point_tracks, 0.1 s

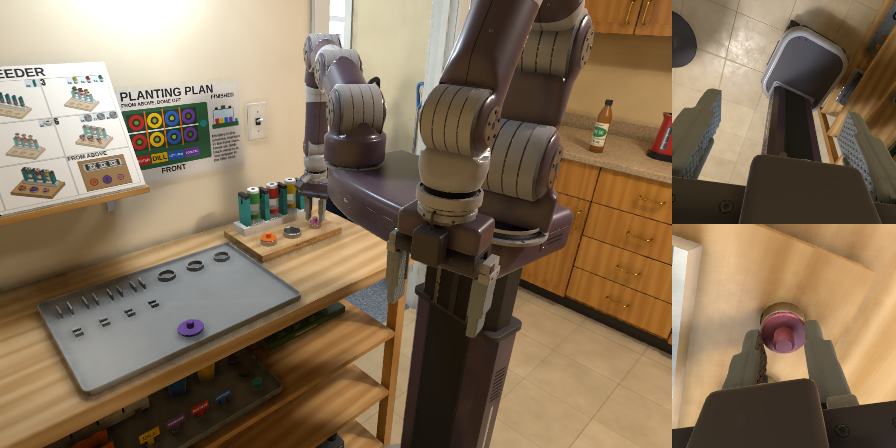R -65 -23 1450, -3 90 43, 95 16 -26, 32. L 118 98 560, -2 90 43, -79 -28 54, 94. Base. Camera 1538, 3 -91 -42
0: (314.5, 179.2, 1.398)
1: (306.2, 214.2, 1.457)
2: (322.0, 216.7, 1.444)
10: (445.3, 213.7, 0.509)
11: (392.2, 288.1, 0.590)
12: (478.5, 323.4, 0.529)
base: (0.000, 0.000, 0.000)

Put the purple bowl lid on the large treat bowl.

0: (313.8, 174.7, 1.390)
1: (305.5, 210.1, 1.449)
2: (321.4, 212.6, 1.435)
10: (445.4, 213.8, 0.508)
11: (392.2, 288.3, 0.590)
12: (478.5, 323.5, 0.529)
